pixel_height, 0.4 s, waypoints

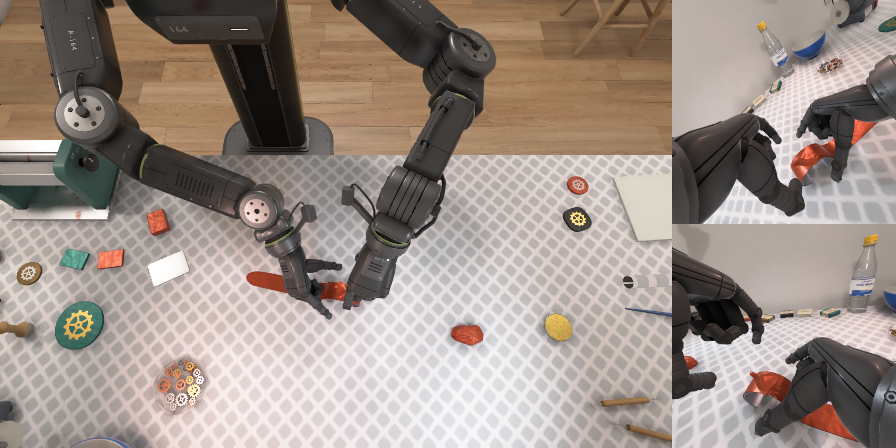R -15 651 117, 73 67 -15, -20 0 -98, 54, tips 13 -6 104, 13 86 105, 5 36 62, -8 34 54, -18 33 49. L 25 603 123, -13 99 4, 33 0 94, 34, tips 13 -8 95, 12 -74 97, 5 -37 62, -8 -34 56, -18 -33 50. Camera 698, -1 93 36, 100 1 0

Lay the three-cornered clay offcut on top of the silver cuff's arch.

R327288057500500500505t500495499i500504499m500500501r500499502l500500501 L384281136500500500526t500519508i501485507m500500499r500500499l500500499
